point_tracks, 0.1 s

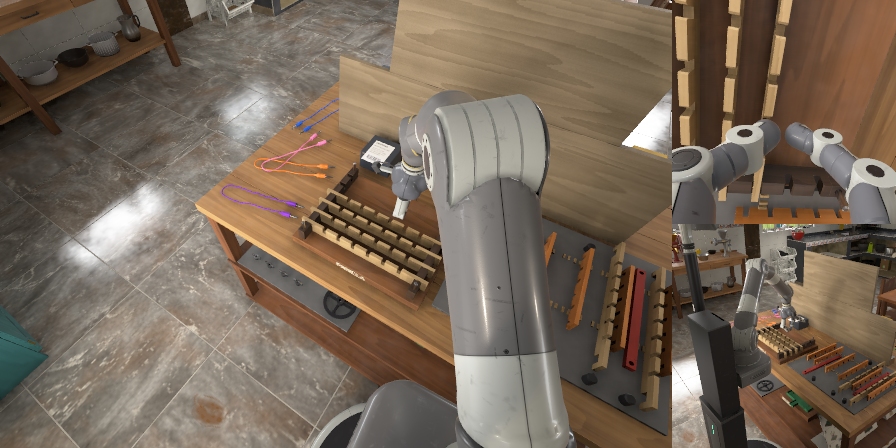R 195 -50 942, 5 51 86, 43 -79 44, 3, tips 0 -15 175, 30 124 158, 0 11 177, -30 124 158. Base. Camera 872, 0 -59 -81
0: (409.3, 179.7, 0.839)
1: (401.9, 208.7, 0.937)
2: (404.6, 202.5, 0.947)
3: (0.000, -0.015, 0.175)
4: (0.030, 0.124, 0.158)
5: (0.000, 0.011, 0.177)
6: (-0.030, 0.124, 0.158)
base: (0.000, 0.000, 0.000)

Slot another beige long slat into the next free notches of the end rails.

0: (431.4, 185.6, 0.825)
1: (421.3, 215.5, 0.922)
2: (423.2, 207.5, 0.935)
3: (0.000, -0.016, 0.176)
4: (0.030, 0.125, 0.157)
5: (0.000, 0.014, 0.178)
6: (-0.030, 0.125, 0.157)
